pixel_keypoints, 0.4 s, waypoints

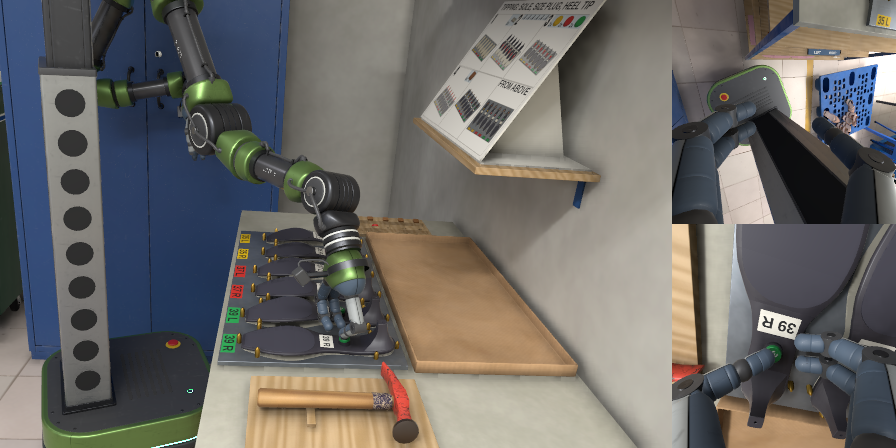R 5 185 966, -7 94 32, -43 -32 84, 18, tips 0 -17 127, 12 18 131, -12 17 131. L -394 -201 1628, 7 100 -7, -1 -7 -100, 58, tips 0 39 146, 12 -37 147, -12 -37 147. Base. Camera 1321, 9 -94 -33

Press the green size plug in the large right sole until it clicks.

R507567502506674502495656506t500495506i500500500m500500499 L357329500357389502363395497t500500499i500499500m500500500 B500500500
